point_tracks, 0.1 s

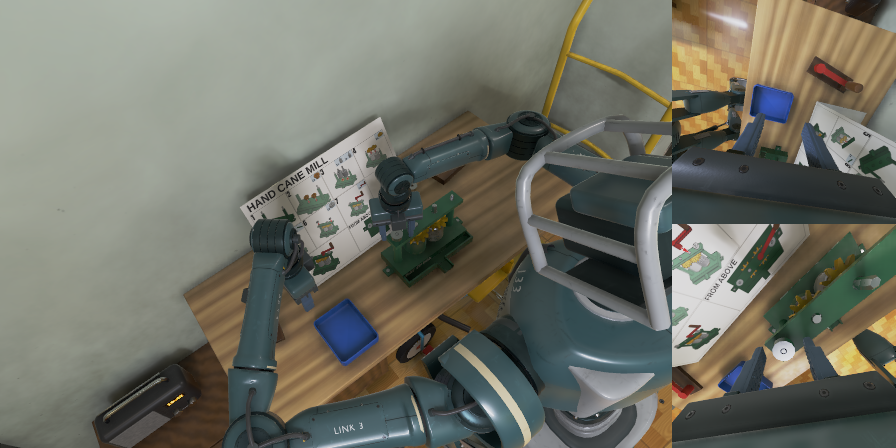R 144 21 1057, 14 56 82, 99 -16 -6, 53. L -72 140 891, 14 56 82, -59 -61 52, 52. Base. Camera 1053, -14 -56 -82
0: (394.4, 201.6, 0.958)
1: (380.7, 234.2, 1.059)
2: (411.2, 229.3, 1.055)
10: (285.0, 263.8, 0.793)
11: (289.0, 280.9, 0.909)
12: (308.9, 305.9, 0.872)
base: (0.000, 0.000, 0.000)

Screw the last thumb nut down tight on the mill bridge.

0: (399.9, 194.6, 0.950)
1: (385.7, 228.8, 1.049)
2: (415.8, 221.7, 1.048)
10: (285.0, 263.9, 0.793)
11: (289.0, 280.9, 0.909)
12: (308.9, 306.0, 0.872)
